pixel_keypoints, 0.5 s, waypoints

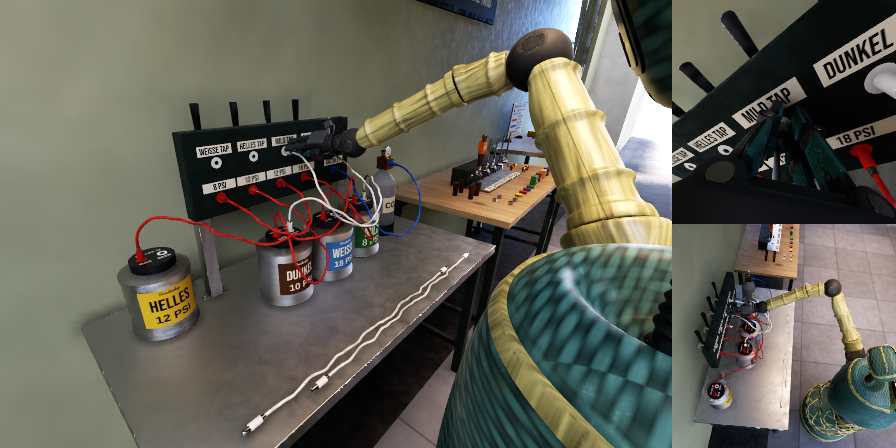R -142 -257 1092, -84 -7 54, 43 52 74, 14. Base. Camera 638, 0 -92 -39

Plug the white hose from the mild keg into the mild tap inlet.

R487381498453376493462392505
